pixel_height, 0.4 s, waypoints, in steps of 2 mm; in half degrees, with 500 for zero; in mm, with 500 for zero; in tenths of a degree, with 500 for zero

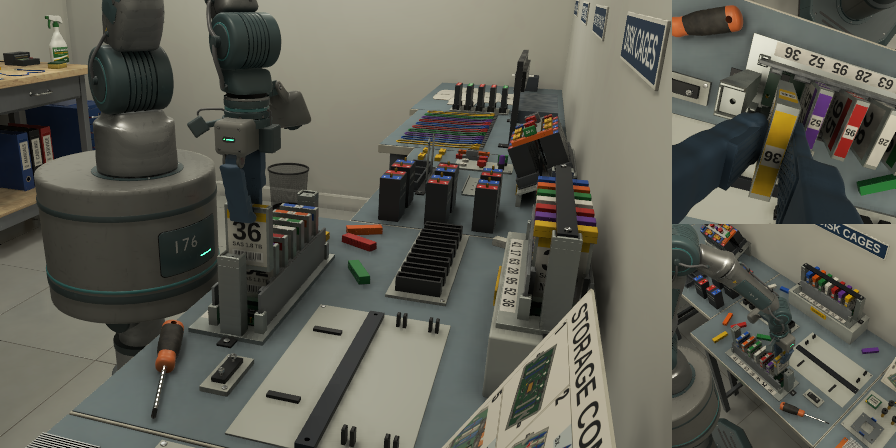R -120 317 910, 0 100 0, 30 0 95, 14. Base. Camera 1343, 1 34 94, 100 -2 0

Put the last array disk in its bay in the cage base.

R245219508500500500486 B500500500
